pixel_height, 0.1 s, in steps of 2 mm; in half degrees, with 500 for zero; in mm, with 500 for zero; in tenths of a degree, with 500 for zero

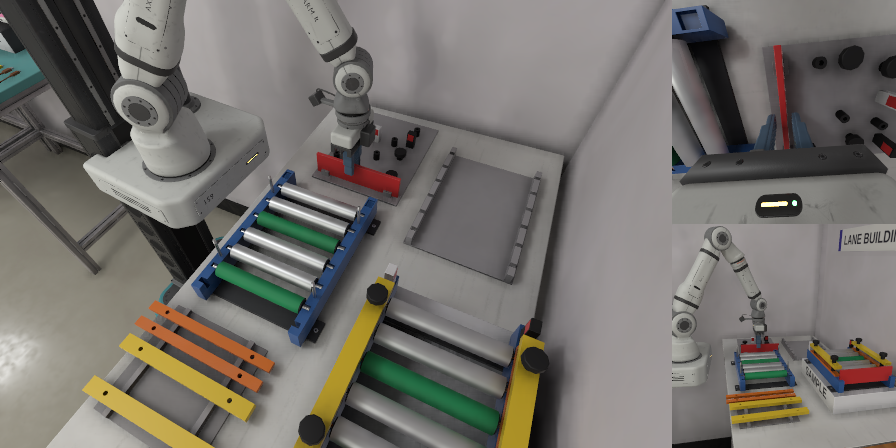R 20 583 644, 0 100 0, 46 0 89, 22. Base. Camera 1501, -2 78 63, 100 3 0

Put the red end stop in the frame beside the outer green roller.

R352164459500501500478 B500500500
